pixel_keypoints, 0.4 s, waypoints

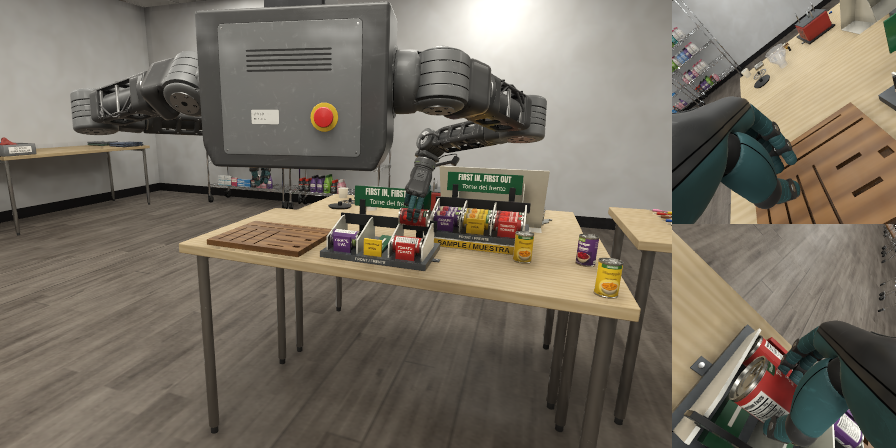R 242 -31 1361, -12 86 49, -39 41 -83, 45, tips 14 17 124, 24 77 125, 6 77 125, -10 43 56. L -245 -140 1446, 5 94 32, -40 32 -86, 16, tips 15 -31 125, 24 -62 126, 6 -62 126, -10 -40 66. Base. Camera 431, 0 -97 -24

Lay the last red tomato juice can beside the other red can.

R585449507579496502575507511t506547481i498475493m499475491r500500500 L420379500t500500500m500500500r500500500
